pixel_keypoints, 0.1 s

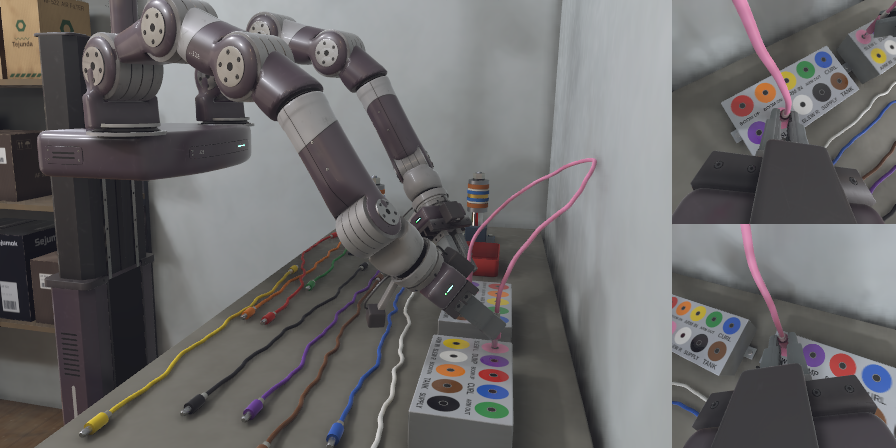R 206 134 814, 74 59 31, 24 20 -95, 13. L 227 79 1072, 35 85 -40, -84 10 -53, 13. Base. Camera 1257, 0 -98 -20

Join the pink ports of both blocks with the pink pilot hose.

R589578500647647493655655508 L598483500622570504630567497 B500500500
